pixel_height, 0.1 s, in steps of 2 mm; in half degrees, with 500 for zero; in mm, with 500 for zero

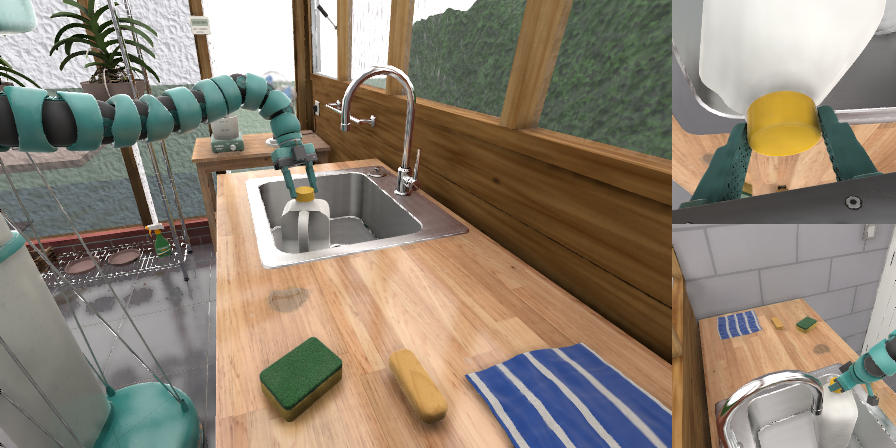R -88 345 824, 26 87 -42, 84 0 54, 53. Camera 1485, 0 48 88, 100 0 0

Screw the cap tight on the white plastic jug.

R304192568500502500493
